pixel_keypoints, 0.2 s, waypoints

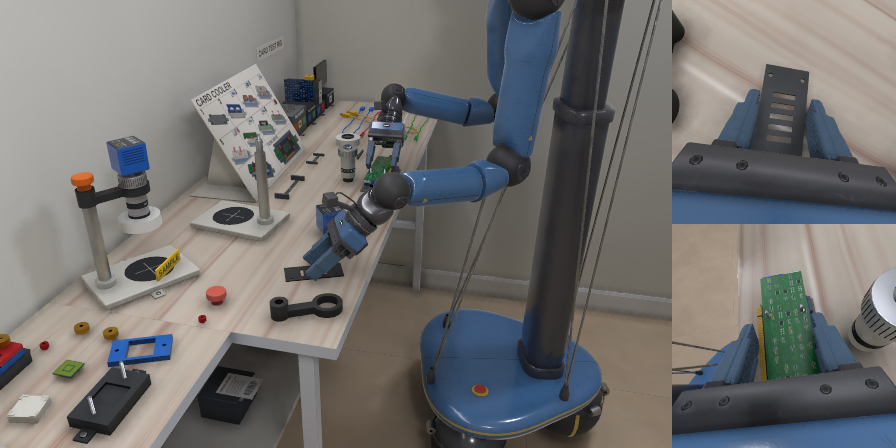R 123 -164 1615, -20 90 -38, -96 -10 25, 58. L -48 85 1221, -71 67 22, -14 -45 88, 51. Base. Camera 646, -2 -89 -45

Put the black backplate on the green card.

R551354500560411499528408501 L517502500474548498478572503 B500500500
